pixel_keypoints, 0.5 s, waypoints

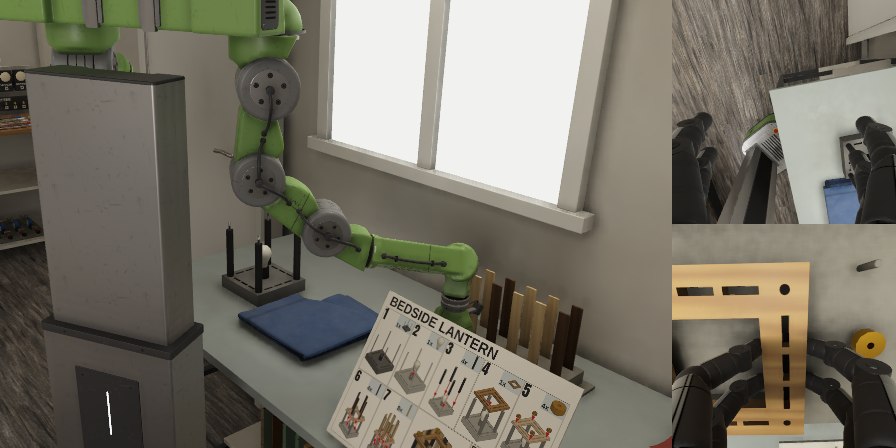R 251 318 1479, -4 94 35, 62 29 -73, 33, tips 19 -24 146, 18 25 146, -18 25 146, -18 -24 146. L -589 -170 1828, -3 94 34, 87 -14 47, 126, tips 18 74 147, 18 -74 147, -18 -74 147, -18 74 147. Base. Camera 826, 4 -94 -34

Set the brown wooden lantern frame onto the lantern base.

R616621493605687489618698497t500523490i500466484m500466484r500533484 L285343500315404500261411500
